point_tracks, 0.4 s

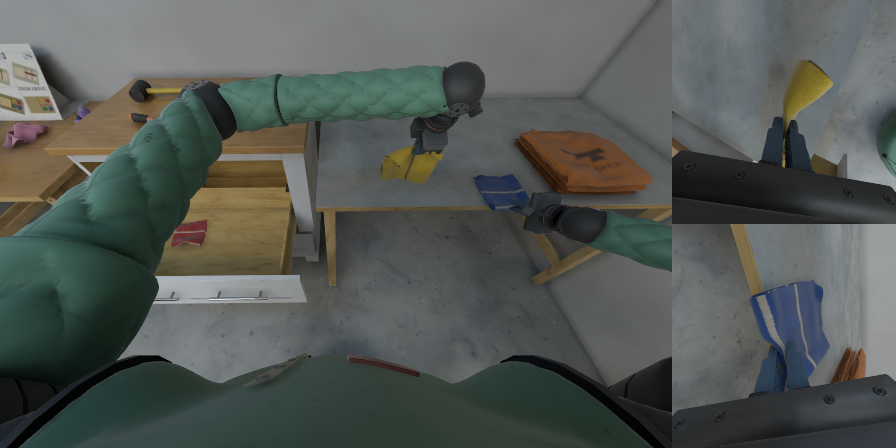R 579 -61 727, -6 -31 95, -1 -95 -31, 8. L 225 -208 619, 0 19 98, 1 98 -19, 5. Base. Head 0 53. Camera 1368, 0 -60 -80
0: (549.1, 214.3, 0.613)
1: (512.4, 208.4, 0.732)
2: (514.4, 200.0, 0.723)
10: (435.3, 120.3, 0.501)
11: (416.7, 152.2, 0.617)
12: (416.0, 143.7, 0.622)
base: (0.000, 0.000, 0.000)
head: (0.000, 0.919)

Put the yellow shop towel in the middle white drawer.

0: (549.1, 214.6, 0.614)
1: (512.6, 208.0, 0.732)
2: (514.3, 200.8, 0.724)
10: (396.1, 119.9, 0.502)
11: (384.9, 152.5, 0.617)
12: (384.4, 144.5, 0.622)
head: (-0.001, 0.919)
